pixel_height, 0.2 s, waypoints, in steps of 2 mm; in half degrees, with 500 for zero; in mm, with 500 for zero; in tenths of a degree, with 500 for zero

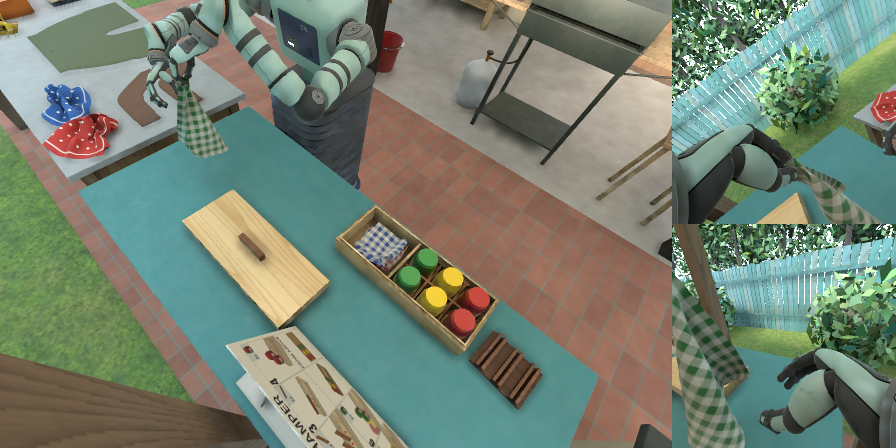R -474 639 870, 58 66 -48, -63 0 -77, 39, tips 13 13 104, 18 65 105, 3 65 105. L -358 494 756, -25 97 4, 67 14 73, 0, tips 13 -35 104, 19 -45 105, 3 -40 104. Base. Camera 1646, 6 83 55, 100 -7 0

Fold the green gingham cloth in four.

R171099503500500500501t500500501i500500500m500500500 L183079576t501490496i499507497m500502499 B500500500
